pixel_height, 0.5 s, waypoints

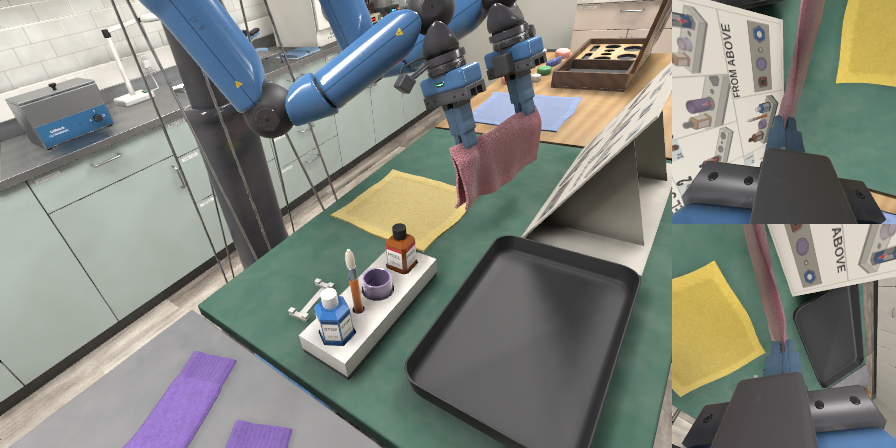R 186 311 673, 21 94 -27, 58 -34 -74, 4. L 330 313 785, 20 94 -27, -58 34 74, 4. Base. Camera 507, -9 56 83, 99 15 0

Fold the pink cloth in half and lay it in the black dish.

R464139198500501500498 L523107196500500500499 B524491438
